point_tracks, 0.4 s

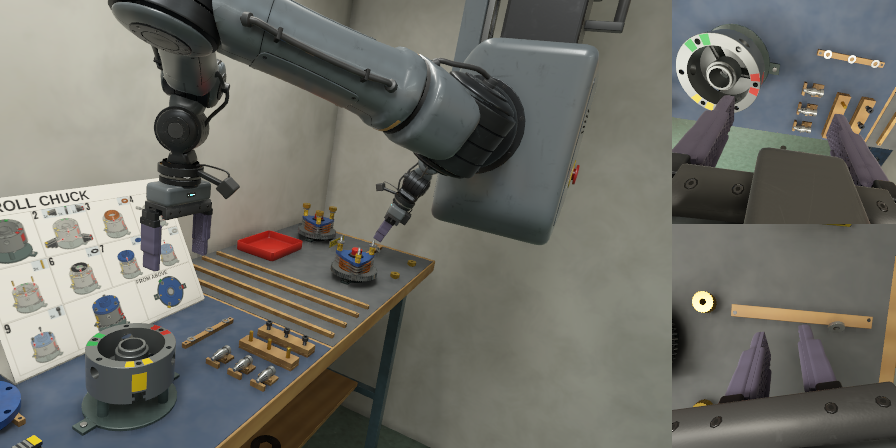R 142 36 1525, -50 77 40, 25 -32 92, 30. L -265 50 784, -14 95 28, 48 -18 86, 94. Base. Camera 1376, 14 -95 -28
0: (399.5, 205.1, 1.476)
1: (377.6, 236.6, 1.502)
2: (380.1, 231.4, 1.547)
10: (179.2, 182.7, 0.750)
11: (200.7, 245.2, 0.833)
12: (147.9, 261.5, 0.735)
base: (0.000, 0.000, 0.000)

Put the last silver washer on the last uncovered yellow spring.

0: (402.3, 215.2, 1.543)
1: (378.2, 242.5, 1.575)
2: (382.4, 237.1, 1.622)
10: (179.1, 182.6, 0.750)
11: (200.6, 245.1, 0.832)
12: (147.8, 261.4, 0.734)
